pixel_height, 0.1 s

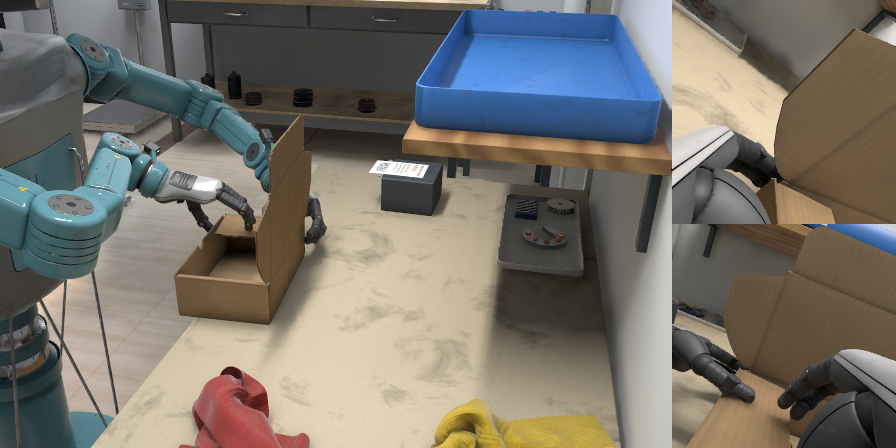R -192 538 1127, 43 87 25, 87 -32 -37, 72, tips 15 3 124, 21 89 126, 4 90 125. L -89 553 1150, -23 18 -96, -93 -32 16, 70, tips 14 -4 125, 21 -90 126, 4 -88 125. Base. Camera 621, 0 43 90, 100 1 0

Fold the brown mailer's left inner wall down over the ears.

R229224080501500498499t500500500m499501500 L288226065501500499498t495498499i500500500m500499499
